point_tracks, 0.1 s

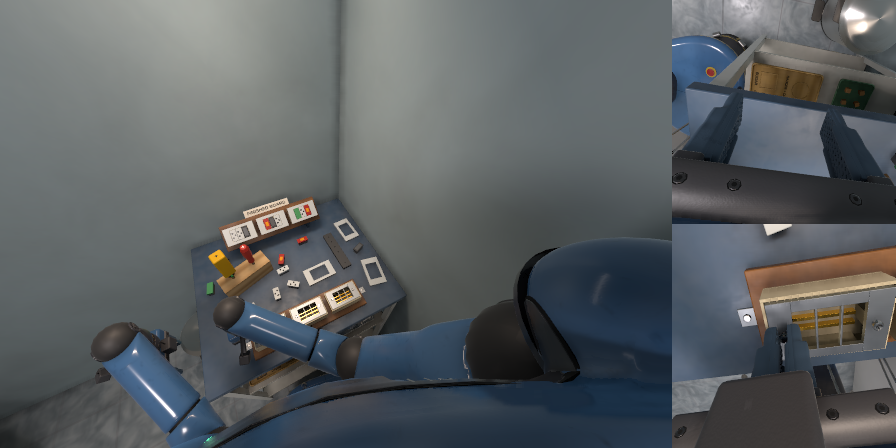R -255 355 717, 0 63 78, 88 -38 30, 8. L -472 393 656, 0 63 78, -44 -70 56, 72. Base. Camera 851, 0 -63 -78
0: (243.2, 323.7, 0.624)
1: (250.9, 336.3, 0.713)
2: (259.5, 331.8, 0.721)
10: (147.1, 349.3, 0.563)
11: (173.4, 341.4, 0.682)
12: (174.6, 374.1, 0.630)
base: (0.000, 0.000, 0.000)

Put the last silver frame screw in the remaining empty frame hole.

0: (243.5, 323.8, 0.625)
1: (251.5, 336.2, 0.715)
2: (259.2, 332.1, 0.723)
10: (146.9, 349.5, 0.562)
11: (173.2, 341.5, 0.682)
12: (174.5, 374.2, 0.630)
